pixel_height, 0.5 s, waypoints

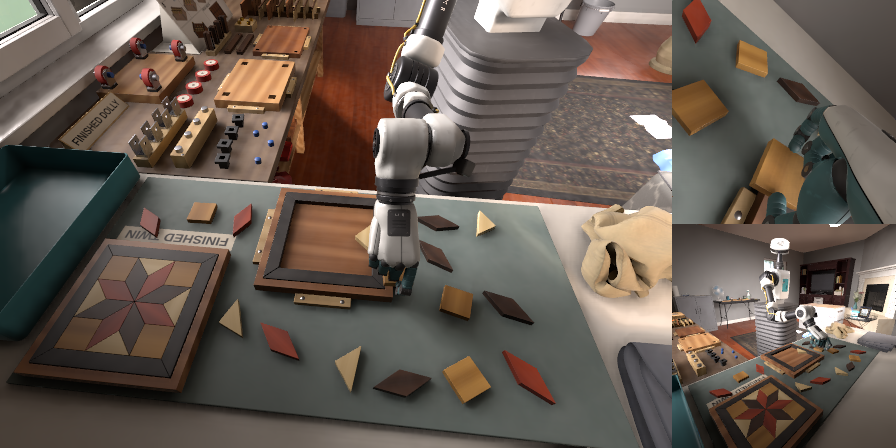R 112 484 288, 1 100 -1, -2 -1 -100, 28, tips 16 18 107, 16 76 108, 6 45 63, -10 42 56, -22 41 51. Base. Camera 538, 1 77 64, 100 -1 0

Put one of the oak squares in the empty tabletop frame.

R357258043501509500485t501514497i502486496m500500501r500500500l501500500 B500500500
